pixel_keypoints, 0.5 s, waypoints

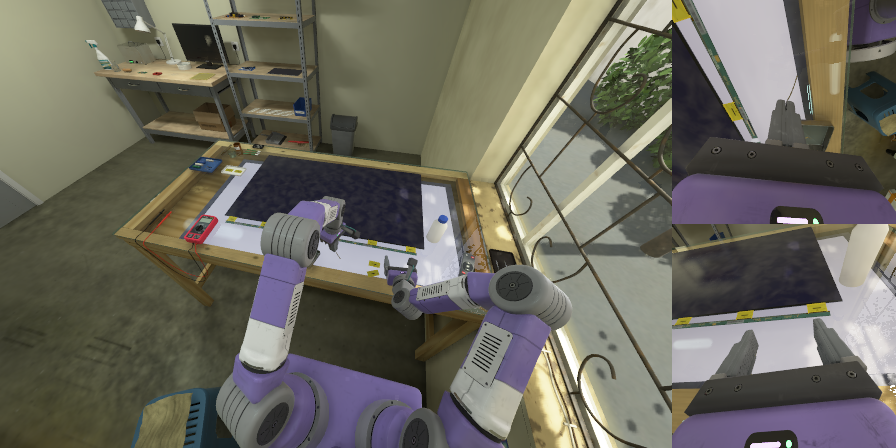R 239 143 862, 13 -41 90, 99 8 -10, 79. L -10 93 893, 0 65 76, -59 61 -52, 1. Camera 809, 0 -65 -76

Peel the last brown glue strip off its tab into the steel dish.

R584565551568531541597540529 L470503504469535503476530503
